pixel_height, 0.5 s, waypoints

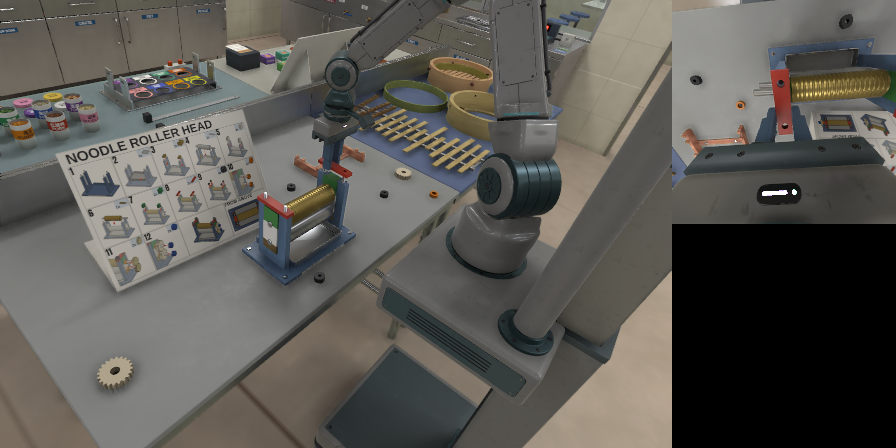R 51 514 869, 0 100 0, -65 0 -76, 21. Base. Camera 717, 8 63 77, 99 -12 0

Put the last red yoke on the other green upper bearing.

R329169181500500500494 B500500500
